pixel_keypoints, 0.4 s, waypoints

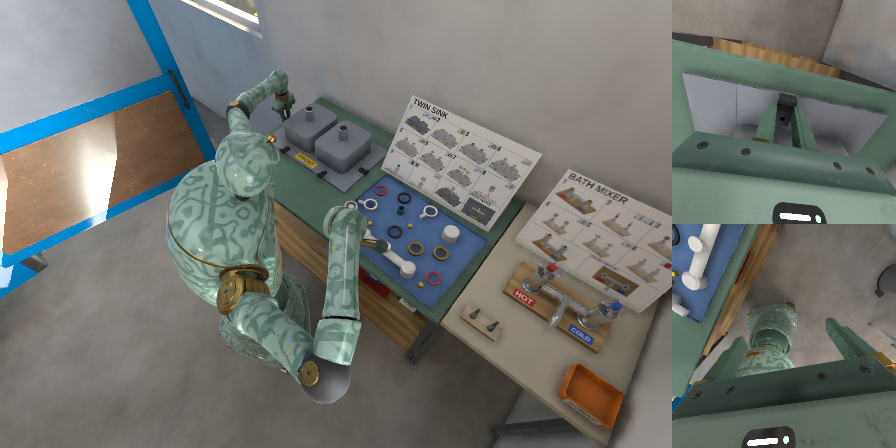R 25 121 855, 3 56 83, 12 82 -56, 110. L -247 -522 1595, 3 56 83, 67 -63 39, 21. Base. Camera 1067, -3 -56 -83

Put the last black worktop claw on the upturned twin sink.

R508532500 L446314505452342503448346507 B500500500
